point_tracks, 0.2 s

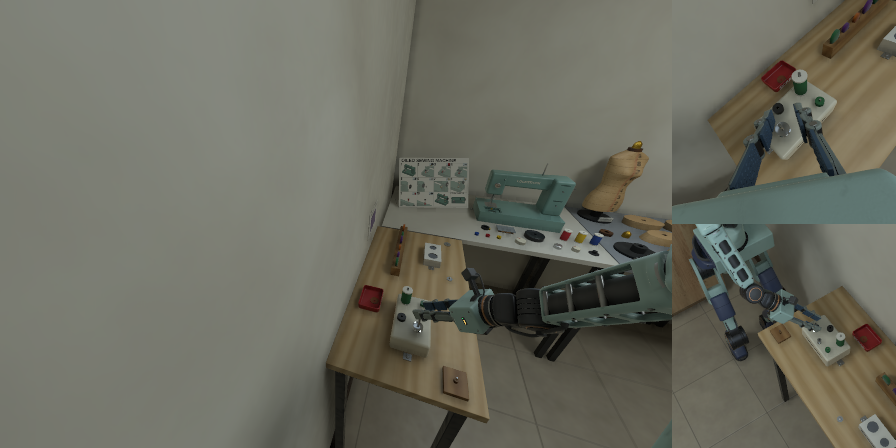R 251 241 700, -44 29 85, 79 -31 52, 36. Camera 703, 0 -86 -52
0: (462.2, 309.3, 0.598)
1: (418.5, 314.1, 0.686)
2: (430.7, 304.2, 0.715)

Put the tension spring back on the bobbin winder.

0: (465.5, 301.8, 0.625)
1: (422.9, 307.5, 0.712)
2: (434.5, 298.2, 0.741)
